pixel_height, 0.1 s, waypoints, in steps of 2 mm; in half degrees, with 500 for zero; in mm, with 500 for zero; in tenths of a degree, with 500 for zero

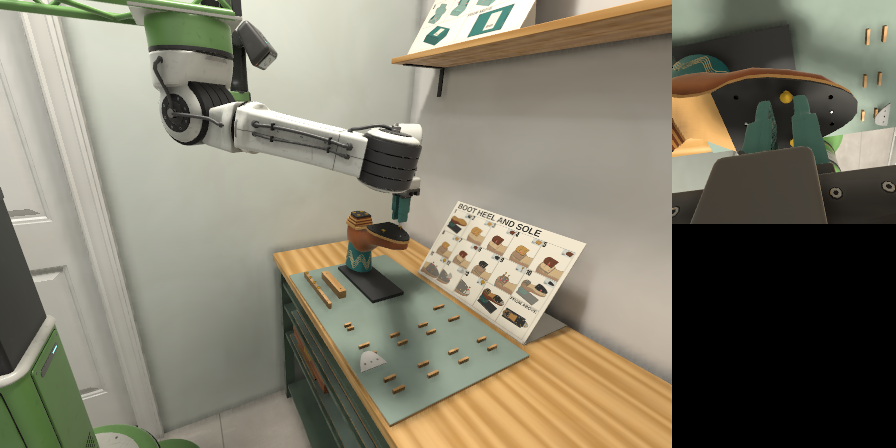R 194 288 855, 0 100 0, 45 0 -90, 18. Base. Camera 1365, 1 35 94, 100 -2 0

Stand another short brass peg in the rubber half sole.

R385212543500499499503 B500500500
